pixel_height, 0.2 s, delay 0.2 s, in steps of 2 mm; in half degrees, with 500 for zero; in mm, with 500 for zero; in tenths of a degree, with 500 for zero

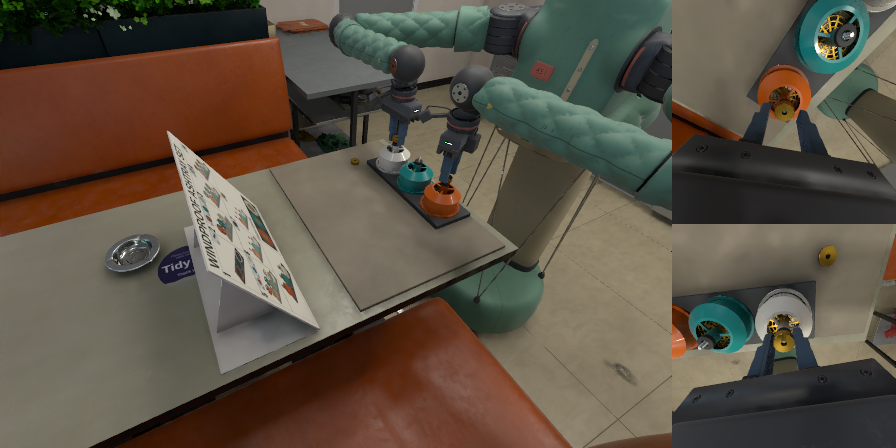R 183 484 898, 0 100 0, -56 0 83, 27. L 282 469 699, 0 100 0, 62 0 78, 38. Base. Camera 1351, 1 68 74, 100 -1 0

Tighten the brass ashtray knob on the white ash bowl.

R396138433500537500492 L448169445498487496503 B500500500
